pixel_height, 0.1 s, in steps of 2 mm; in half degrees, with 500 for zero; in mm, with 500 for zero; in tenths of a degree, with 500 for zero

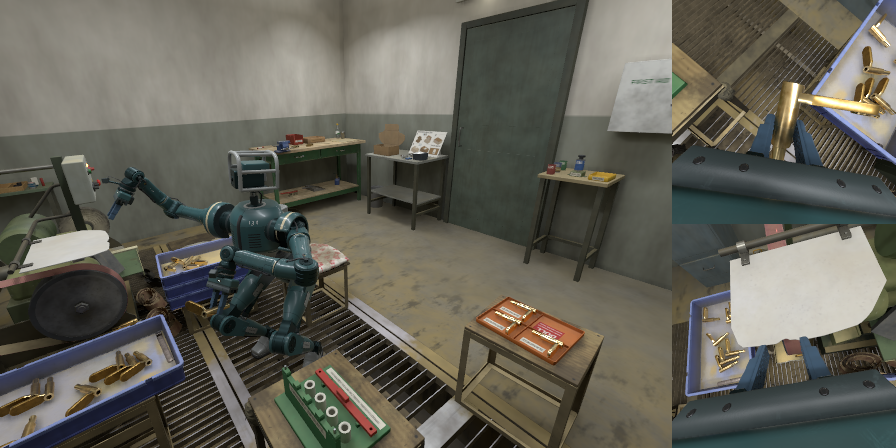R -1030 442 1335, -49 78 -39, -62 0 79, 44. L -464 695 956, -24 85 -48, -90 -1 44, 27. Base. Camera 1437, -1 36 93, 100 4 0

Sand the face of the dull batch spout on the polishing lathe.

R110214498 L215308372500500501474 B502467452
